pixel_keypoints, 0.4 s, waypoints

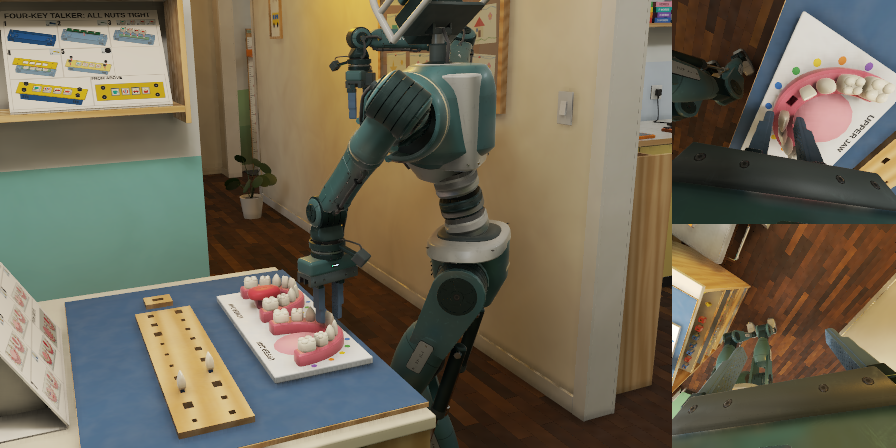R 69 -324 2018, 2 97 26, 36 -25 90, 110. L -14 176 1362, 2 96 26, -80 17 -57, 29. Base. Camera 1371, -2 -97 -26

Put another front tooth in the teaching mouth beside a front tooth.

R522270500 L475529477466623477487614478 B500500500
